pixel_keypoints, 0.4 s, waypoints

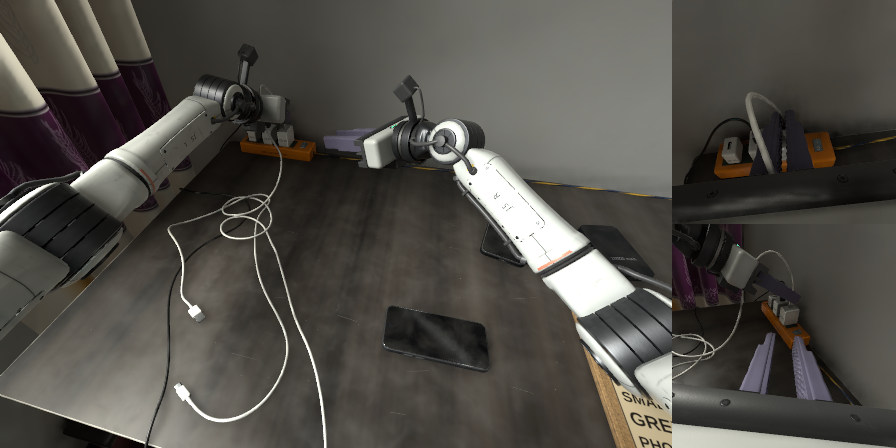R 1 -172 629, -66 -21 72, 71 -49 51, 24. L -128 -260 748, 23 -22 95, 97 15 -20, 6. Base. Head 5 44. Camera 436, 0 -72 -69

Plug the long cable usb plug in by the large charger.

R544374501 L427337518452348518445346516 B500500500 E500499
